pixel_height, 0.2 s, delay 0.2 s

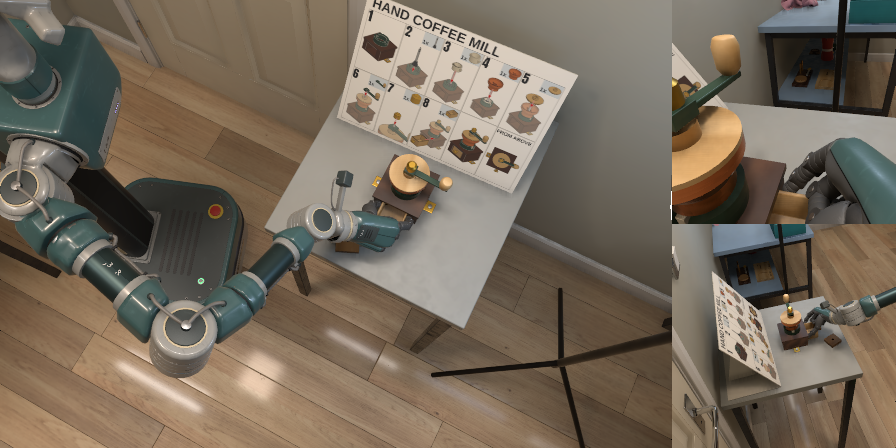R 97 1236 399, 33 76 56, 87 -1 -49, 36, tips 14 12 124, 14 83 125, 6 45 63, -10 43 56, -22 42 51. Base. Camera 1283, -2 96 29, 100 2 0

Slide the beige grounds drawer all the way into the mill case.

R386222043500500499509t501491500i500508500m500499504r500499502l500499501 B500500500
